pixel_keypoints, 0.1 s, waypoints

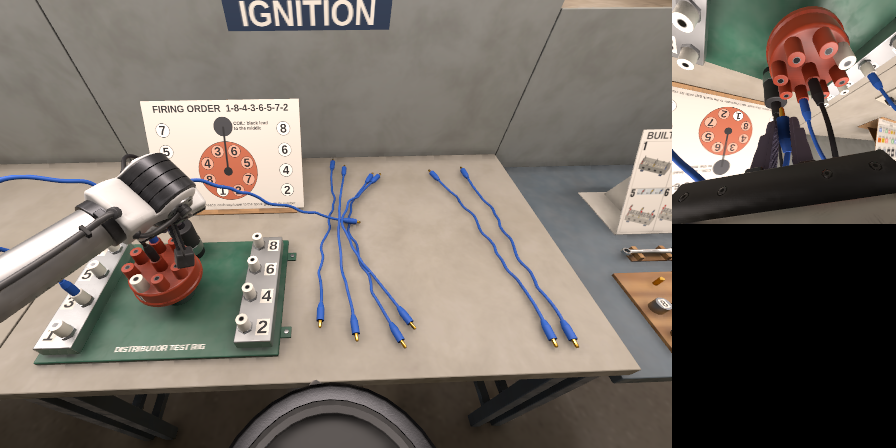R -311 -2 567, -43 19 88, -72 52 -46, 16. Base. Head -2 47. Camera 632, 0 -68 -73

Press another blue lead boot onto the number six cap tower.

R329482564336498543326507556 B500500500 E496499
